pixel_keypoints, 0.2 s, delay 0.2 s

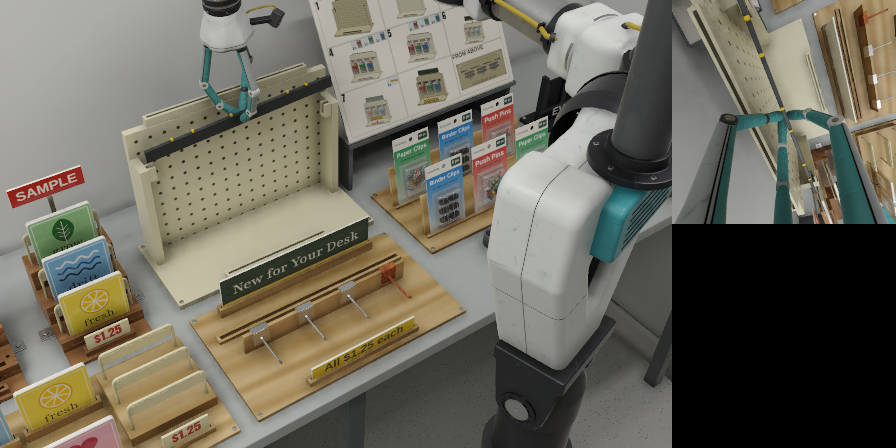R -163 -190 1403, 5 70 71, -30 69 -66, 1, tips 0 -6 198, 8 6 200, -5 0 198. Base. Camera 1048, 0 -75 -66

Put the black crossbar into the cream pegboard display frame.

R394254505408334506402349503t500512495i482486491m517493493 B500500500
